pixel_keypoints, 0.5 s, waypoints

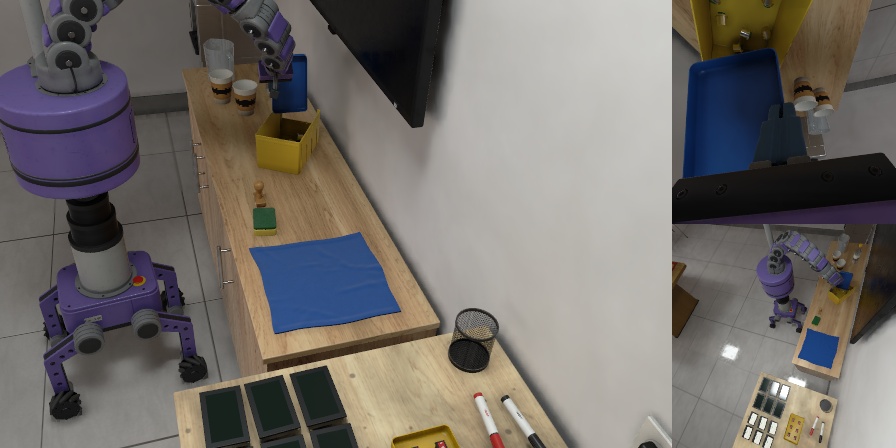R -193 -419 1898, -18 23 96, -97 11 -20, 2. Base. Camera 966, 5 -79 -62

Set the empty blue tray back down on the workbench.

R443281418444334410439334410 B500500500
